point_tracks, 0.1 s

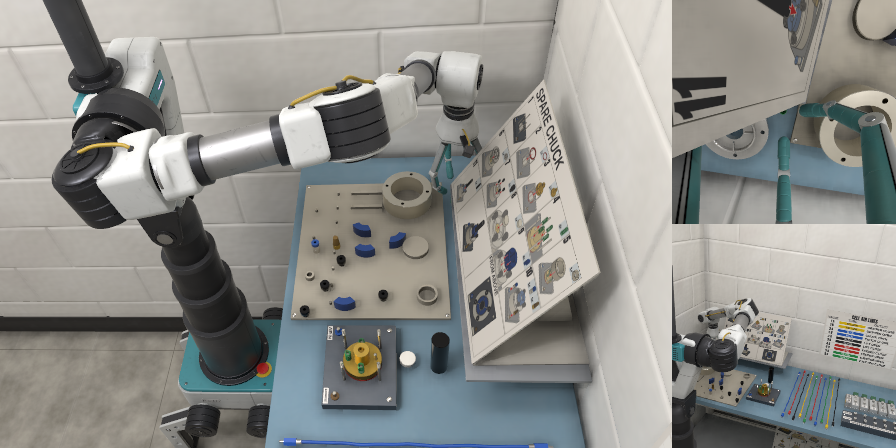R 260 -90 1381, 10 64 76, -92 -23 31, 41, tips 0 -27 199, 23 14 200, -23 13 200. Base. Camera 1073, -9 -64 -76
0: (455.3, 141.8, 1.290)
1: (466.2, 185.1, 1.371)
2: (439.1, 179.3, 1.390)
3: (0.000, -0.027, 0.199)
4: (0.023, 0.014, 0.200)
5: (-0.023, 0.013, 0.200)
base: (0.000, 0.000, 0.000)

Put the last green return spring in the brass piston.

0: (454.5, 144.7, 1.296)
1: (463.7, 187.1, 1.378)
2: (441.3, 182.5, 1.395)
3: (0.000, -0.022, 0.199)
4: (0.018, 0.011, 0.200)
5: (-0.018, 0.010, 0.200)
